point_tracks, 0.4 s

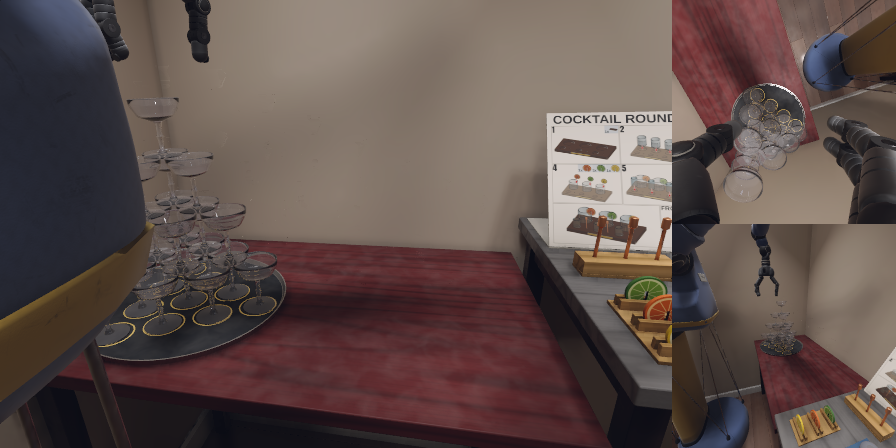R -246 -247 550, 4 94 34, -57 30 -76, 109, tips 0 -67 177, 15 65 178, -15 65 178. Camera 446, -3 -94 -34
0: (140.7, -56.4, 0.510)
1: (197.1, 47.3, 0.599)
2: (111.5, 42.7, 0.501)
3: (0.000, -0.067, 0.177)
4: (0.015, 0.065, 0.178)
5: (-0.015, 0.065, 0.178)

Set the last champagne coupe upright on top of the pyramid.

done
